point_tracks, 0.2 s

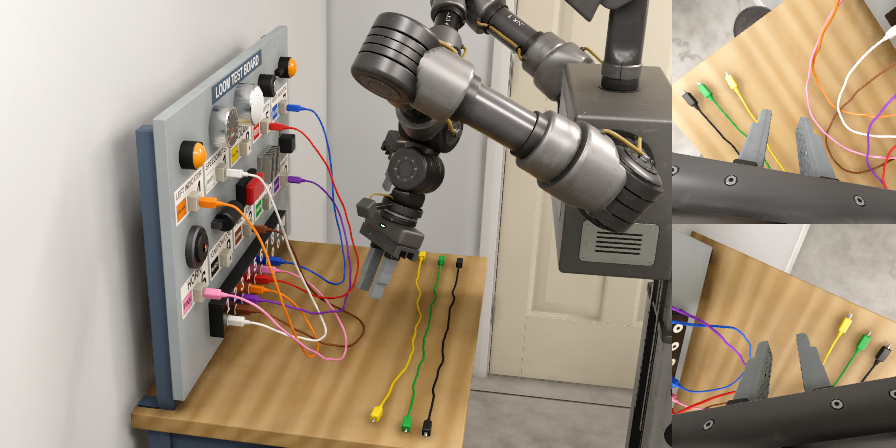R 126 -83 2024, -32 80 51, 87 4 48, 27. L 58 105 1577, -35 92 19, -48 -34 81, 27. Base. Camera 890, 0 -92 -39
0: (414.4, 136.4, 1.962)
1: (384.6, 183.3, 2.012)
2: (403.1, 184.6, 2.035)
10: (396.0, 219.8, 1.555)
11: (362.9, 280.7, 1.596)
12: (377.3, 291.9, 1.558)
base: (0.000, 0.000, 0.000)

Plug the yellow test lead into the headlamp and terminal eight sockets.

0: (412.2, 160.7, 1.954)
1: (387.5, 202.4, 2.029)
2: (408.3, 203.5, 2.040)
10: (396.9, 248.8, 1.554)
11: (362.6, 313.1, 1.574)
12: (383.8, 322.6, 1.544)
